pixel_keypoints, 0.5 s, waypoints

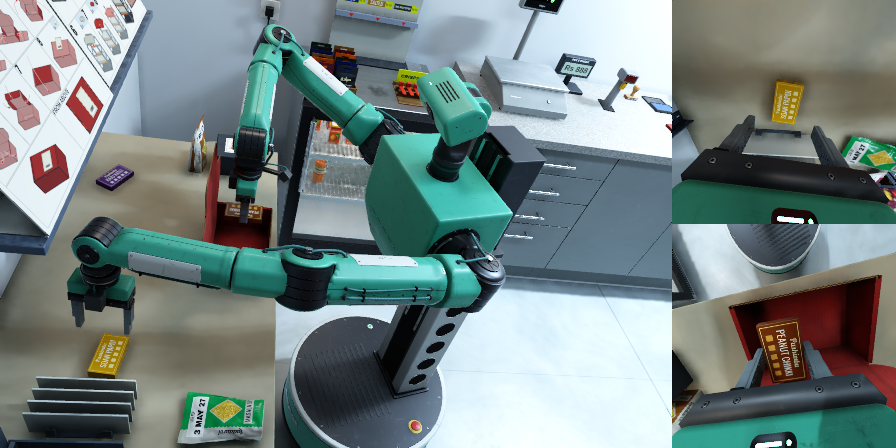R -237 -36 1370, -19 73 66, 3 68 -74, 54. L -466 200 1061, -20 81 55, 98 18 10, 83. Base. Camera 1052, 20 -72 -66

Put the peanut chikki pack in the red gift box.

R409448524407487520405512525 L270605526298675524247663524 B500500500
